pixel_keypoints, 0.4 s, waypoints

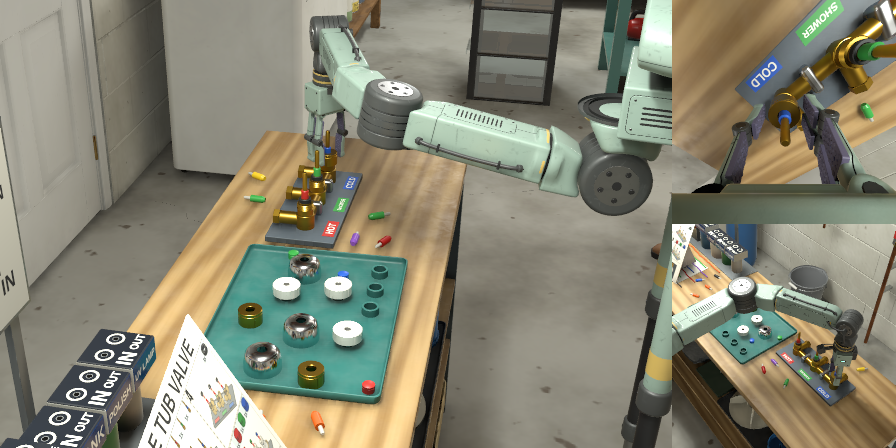R -16 -149 1942, -1 88 47, -79 28 -54, 47. Camera 869, 1 -88 -47

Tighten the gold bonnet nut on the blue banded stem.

R492306500495387493487391506
